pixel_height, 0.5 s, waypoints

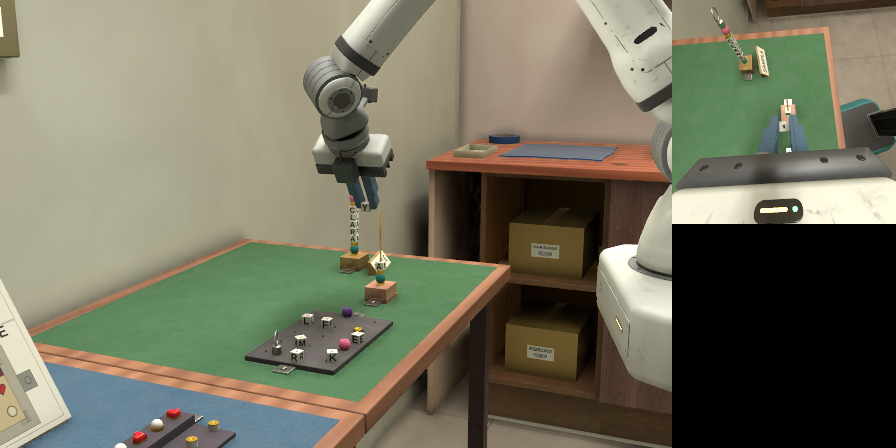R 44 252 1295, 22 83 52, 92 0 -40, 14. Base. Camera 430, 0 22 98, 100 2 0

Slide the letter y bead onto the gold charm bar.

R379195176500504499498 B499500500
